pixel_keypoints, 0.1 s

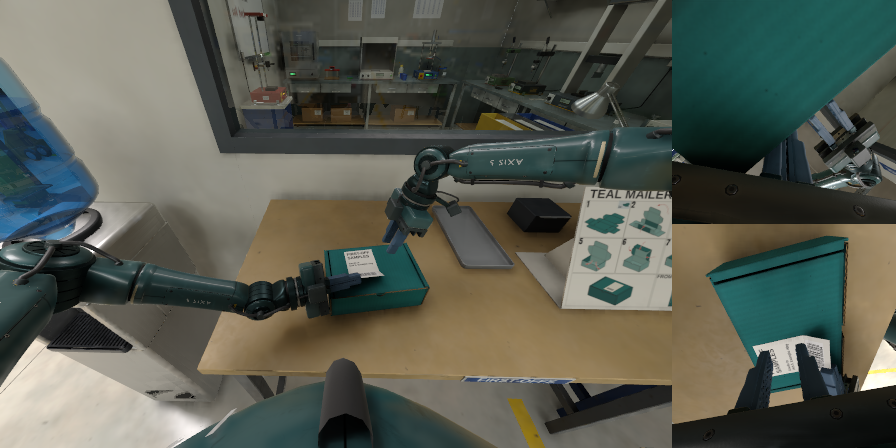R 129 46 537, -26 76 59, 13 63 -76, 26. L 43 126 515, 95 -15 25, -14 -99 -8, 0. Base. Head 2 40. Camera 527, 0 -77 -64

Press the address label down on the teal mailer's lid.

R555476520536526521541546523 L466599501517575501518587501 B500500500 E500500
